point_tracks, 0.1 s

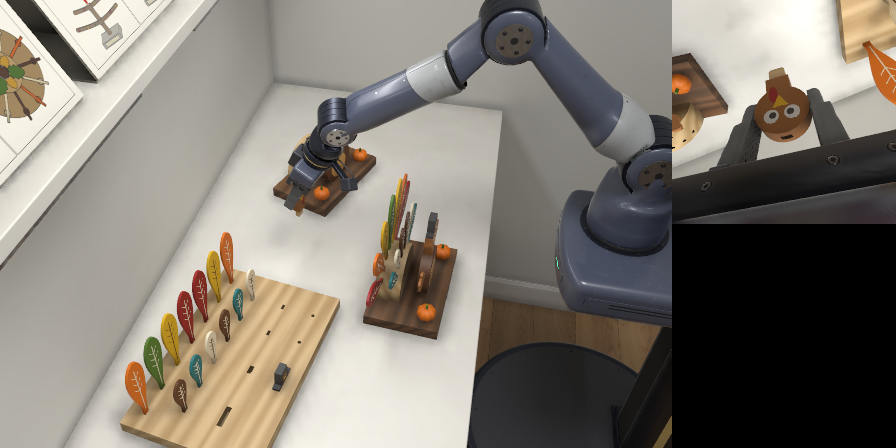R -79 -58 1407, -36 55 75, -45 60 -66, 45. Base. Camera 1096, 0 -74 -68
0: (316.4, 157.4, 1.317)
1: (303.7, 185.2, 1.428)
2: (288.1, 203.8, 1.385)
base: (0.000, 0.000, 0.000)

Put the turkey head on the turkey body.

0: (324.0, 138.9, 1.352)
1: (310.5, 168.5, 1.461)
2: (297.3, 183.2, 1.425)
